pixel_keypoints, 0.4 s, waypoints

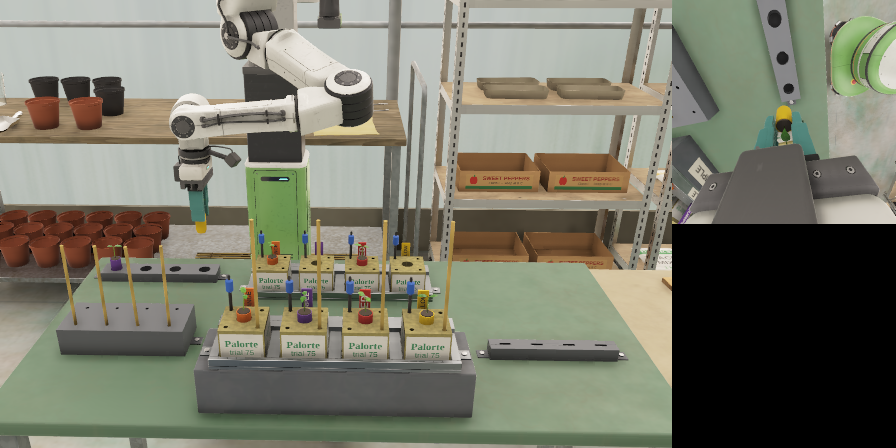R -302 -24 1435, 0 91 40, 6 -40 91, 23. Base. Camera 738, 0 -91 -41

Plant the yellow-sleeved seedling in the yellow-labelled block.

R426392482427474485431465481 B500500500
